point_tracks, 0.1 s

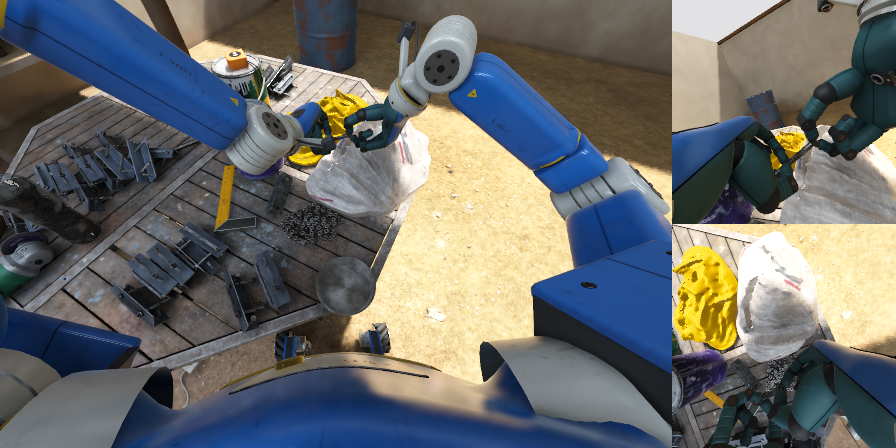R 22 -179 502, -89 10 45, 46 38 81, 2, tips 18 34 106, 19 58 107, 6 44 67. L -15 -179 531, 42 20 88, 4 97 -24, 0, tips 18 -37 106, 20 -53 109, 7 -46 62. Camera 635, 0 -53 -85
0: (404.9, 119.5, 0.448)
1: (343.6, 133.0, 0.493)
2: (348.1, 140.1, 0.511)
3: (0.018, 0.034, 0.106)
4: (0.019, 0.058, 0.107)
5: (0.006, 0.044, 0.067)
10: (297.1, 106.9, 0.425)
11: (328.1, 145.3, 0.528)
12: (327.8, 137.2, 0.533)
13: (0.018, -0.037, 0.106)
14: (0.020, -0.053, 0.109)
15: (0.007, -0.046, 0.062)

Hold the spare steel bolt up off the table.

0: (404.1, 119.7, 0.448)
1: (343.1, 133.5, 0.494)
2: (347.2, 139.9, 0.510)
3: (0.018, 0.035, 0.106)
4: (0.019, 0.055, 0.106)
10: (297.1, 106.8, 0.425)
11: (328.1, 145.3, 0.528)
12: (327.8, 137.1, 0.533)
13: (0.019, -0.042, 0.104)
14: (0.020, -0.048, 0.105)
